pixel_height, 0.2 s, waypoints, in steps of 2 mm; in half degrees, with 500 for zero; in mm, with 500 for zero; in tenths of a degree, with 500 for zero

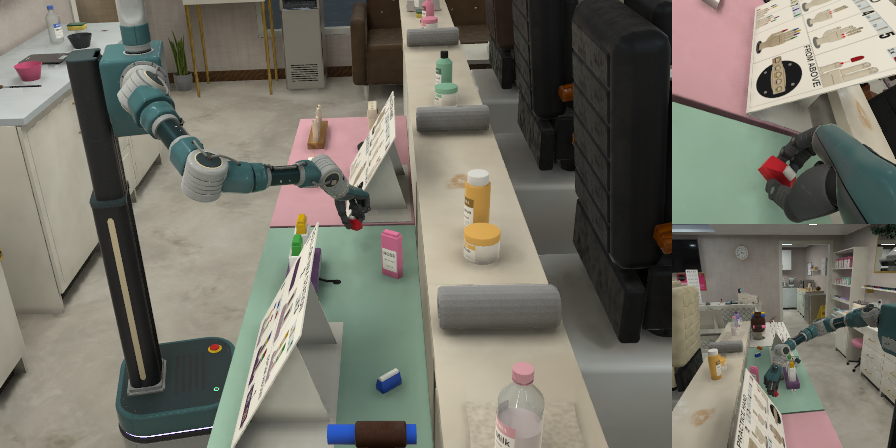R -7 952 1862, 11 99 -5, 51 -1 86, 15, tips 23 39 122, 24 71 126, 4 66 124, -10 40 66, -21 39 60. Base. Camera 1812, -2 45 89, 100 5 0

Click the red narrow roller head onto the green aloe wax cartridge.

R346210456501513500486t499533480i498478493m501484492r500500500l500500500 B500500500
